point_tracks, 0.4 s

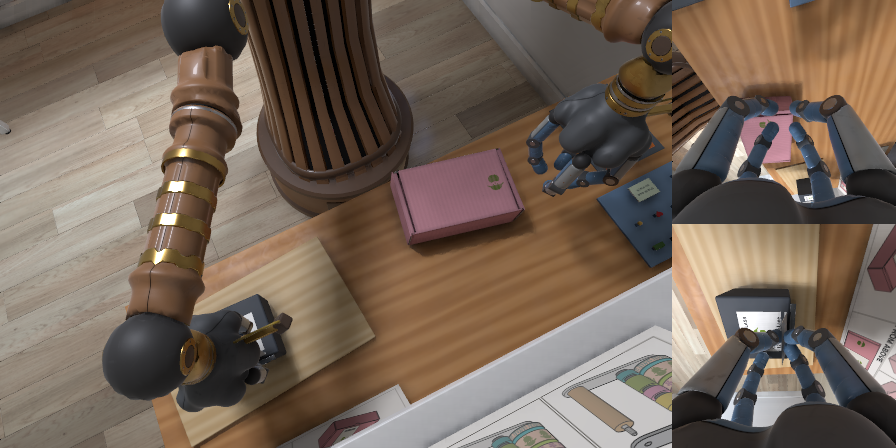R -158 222 661, 7 34 94, -36 89 -29, 7, tips 0 -14 180, 13 0 179, 0 13 179, -52 0 187. L 379 -87 701, -1 42 91, 84 50 -22, 30, tips 0 25 179, 25 0 179, 0 -25 179, -25 0 179. Base. Camera 1601, -7 -33 -94
0: (210.2, 358.3, 0.548)
1: (240.6, 352.2, 0.665)
2: (233.5, 368.5, 0.657)
3: (0.000, -0.014, 0.180)
4: (0.013, 0.000, 0.179)
5: (0.000, 0.013, 0.179)
6: (-0.052, 0.000, 0.187)
10: (598.2, 128.0, 0.592)
11: (570.4, 179.1, 0.695)
12: (542.5, 165.2, 0.706)
13: (0.000, 0.025, 0.179)
14: (0.025, 0.000, 0.179)
15: (0.000, -0.025, 0.179)
16: (-0.025, 0.000, 0.179)
base: (0.000, 0.000, 0.000)

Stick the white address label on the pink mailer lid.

0: (210.2, 358.2, 0.548)
1: (239.8, 353.7, 0.664)
2: (234.1, 366.8, 0.658)
3: (0.000, -0.009, 0.177)
4: (0.012, 0.000, 0.179)
5: (0.000, 0.012, 0.179)
6: (-0.028, 0.000, 0.184)
10: (598.1, 127.9, 0.592)
11: (570.3, 179.0, 0.695)
12: (542.5, 165.2, 0.706)
